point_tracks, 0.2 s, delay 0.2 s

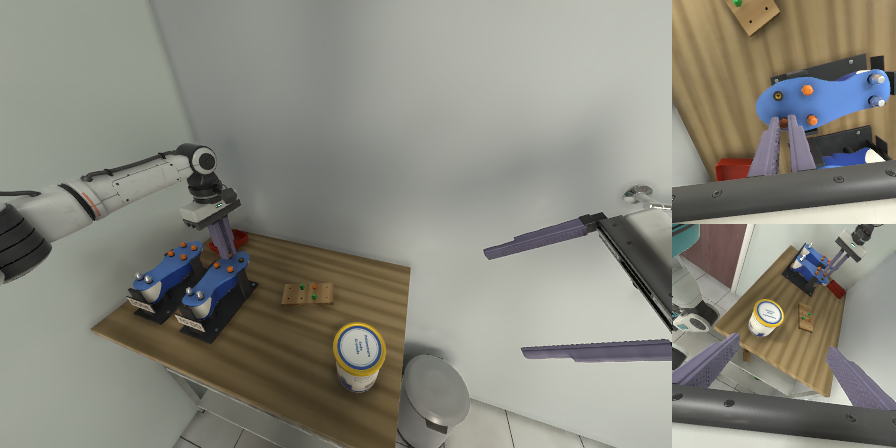R 250 103 325, -74 37 57, 3 -82 58, 128. L -299 77 633, 0 83 55, -41 50 -76, 12. Base. Camera 537, 0 -83 -55
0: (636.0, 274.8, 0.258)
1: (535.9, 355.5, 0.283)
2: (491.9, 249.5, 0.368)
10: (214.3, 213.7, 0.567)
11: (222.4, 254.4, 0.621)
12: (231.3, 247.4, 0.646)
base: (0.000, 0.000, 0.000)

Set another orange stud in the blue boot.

10: (214.4, 213.7, 0.567)
11: (221.3, 251.7, 0.630)
12: (232.4, 250.0, 0.636)
